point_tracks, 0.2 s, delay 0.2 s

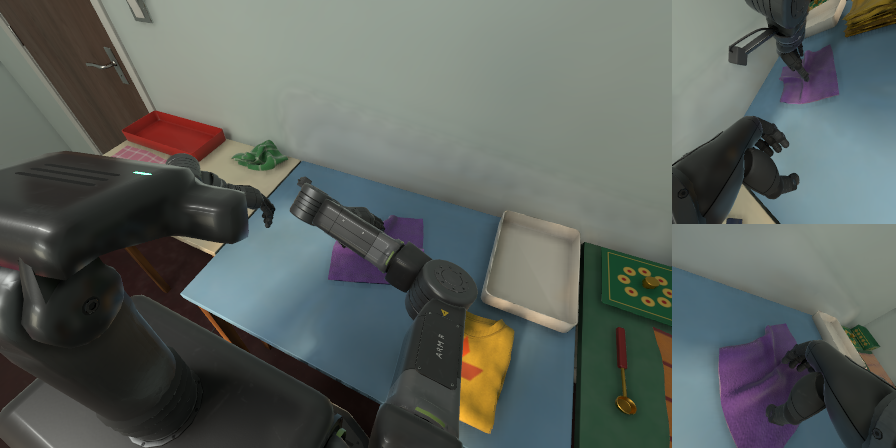R 57 36 841, 11 65 76, 90 -38 20, 69, tips 15 9 125, 21 92 125, 4 93 125, -13 94 122, -27 96 107. L -207 4 832, 5 67 74, -92 32 -23, 41, tips 15 -19 125, 21 -75 126, 4 -75 126, -13 -76 122, -28 -78 109. Base. Camera 725, -5 -67 -74
0: (353.9, 205.2, 0.751)
1: (341.5, 243.4, 0.832)
2: (371.5, 230.1, 0.850)
3: (0.015, 0.009, 0.125)
4: (0.021, 0.092, 0.125)
5: (0.004, 0.093, 0.125)
6: (-0.013, 0.094, 0.122)
7: (-0.027, 0.096, 0.107)
10: (242.7, 190.1, 0.743)
11: (243.4, 228.4, 0.825)
12: (266.5, 220.8, 0.839)
13: (0.015, -0.019, 0.125)
14: (0.021, -0.075, 0.126)
15: (0.004, -0.075, 0.126)
16: (-0.013, -0.076, 0.122)
17: (-0.028, -0.078, 0.109)
base: (0.000, 0.000, 0.000)

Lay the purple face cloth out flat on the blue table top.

0: (366.4, 199.5, 0.720)
1: (356.1, 241.2, 0.796)
2: (377.0, 225.6, 0.824)
3: (0.015, 0.011, 0.125)
4: (0.021, 0.084, 0.125)
5: (0.004, 0.084, 0.125)
6: (-0.013, 0.079, 0.122)
7: (-0.027, 0.082, 0.109)
10: (254.5, 193.9, 0.731)
11: (254.1, 232.6, 0.813)
12: (277.2, 224.2, 0.828)
14: (0.021, -0.074, 0.126)
15: (0.004, -0.076, 0.125)
